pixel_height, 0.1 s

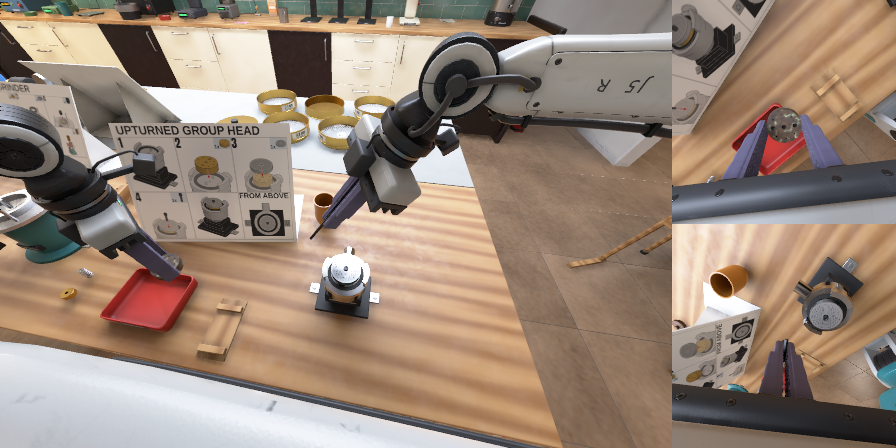R -7 300 262, -47 88 8, 20 20 -96, 4. L -334 384 220, 1 100 1, 72 0 -69, 51. Base. Head 10 50. Camera 513, 0 77 64, 100 0 0

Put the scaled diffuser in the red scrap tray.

R327214211525464509496 L131272123499454501490 B500500500 E500499
